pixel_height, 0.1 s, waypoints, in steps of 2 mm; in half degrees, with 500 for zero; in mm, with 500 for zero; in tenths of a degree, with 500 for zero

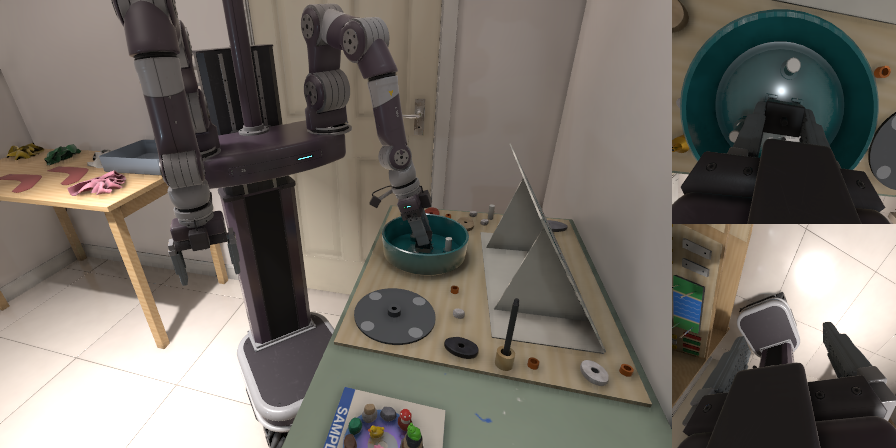R -286 432 637, 0 100 0, -96 0 -29, 94. L 199 500 853, 33 94 -11, -31 0 -95, 45. Base. Camera 1367, -3 47 88, 100 6 0

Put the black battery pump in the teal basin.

R209271467500501500500 L423234434500500500490 B500500500
